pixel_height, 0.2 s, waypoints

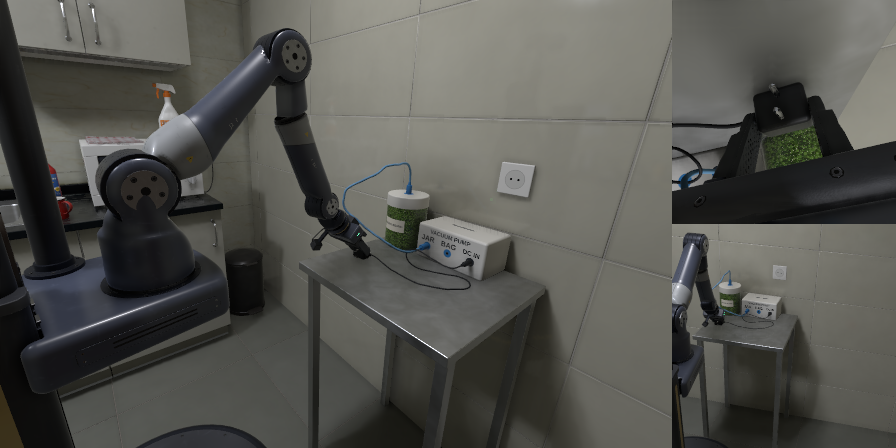R 81 371 894, 50 72 48, -69 -1 72, 45. Base. Camera 402, 1 31 95, 100 -3 0

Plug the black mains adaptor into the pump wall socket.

R358247033499500500491 B500500500
